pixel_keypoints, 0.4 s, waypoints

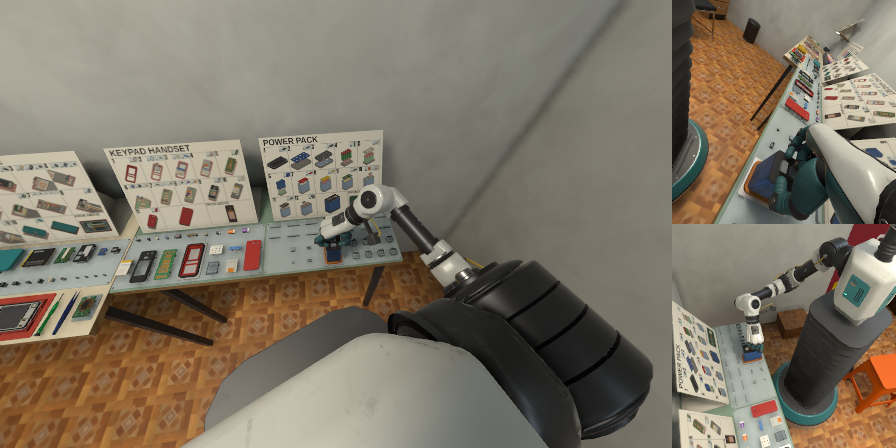R -9 68 705, -3 58 81, -100 5 -7, 16, tips 17 25 106, 17 68 108, 7 44 71, -10 40 63, -22 40 57. Base. Head -29 54. Camera 1507, 0 -57 -82

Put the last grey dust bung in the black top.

R497494484501527486492528487t500505500i500496499m500500499r500500499l501500499 B500500500 E501500
